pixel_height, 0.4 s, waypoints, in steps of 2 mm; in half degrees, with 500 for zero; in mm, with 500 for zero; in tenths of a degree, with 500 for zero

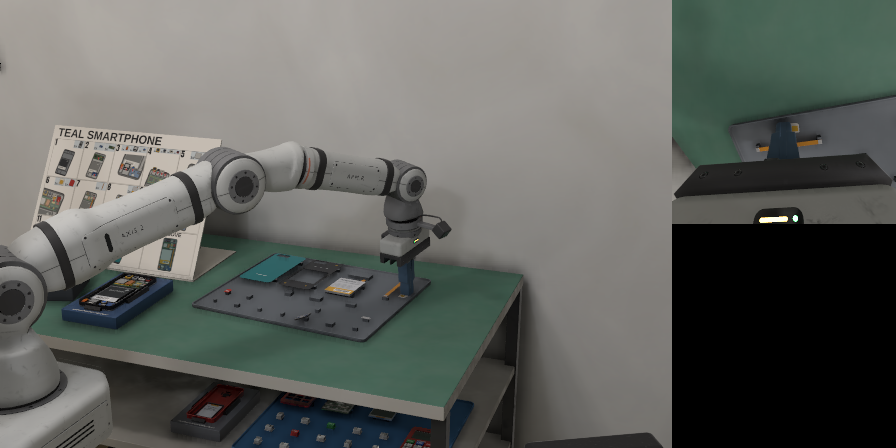R 133 722 1783, 5 100 8, -57 10 -82, 0. Base. Camera 1539, 0 31 95, 100 1 0

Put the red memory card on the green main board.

R392296408500500500504 B500500500
